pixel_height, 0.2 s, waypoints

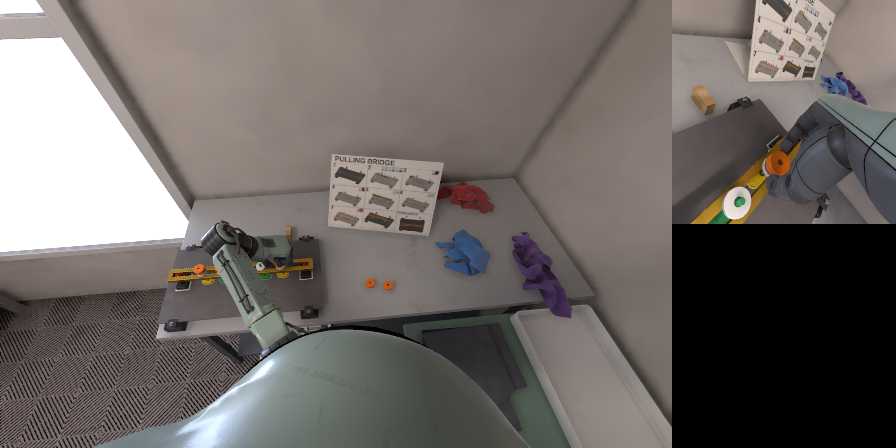R -191 815 465, 0 100 0, 90 0 44, 24, tips 19 26 148, 20 86 150, 8 53 88, -13 48 79. Base. Head 10 53. Camera 948, 0 80 61, 100 0 0

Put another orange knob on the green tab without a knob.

R280253181500500500506t500497500i499504500m500500502r500500500 B500500499 E499500
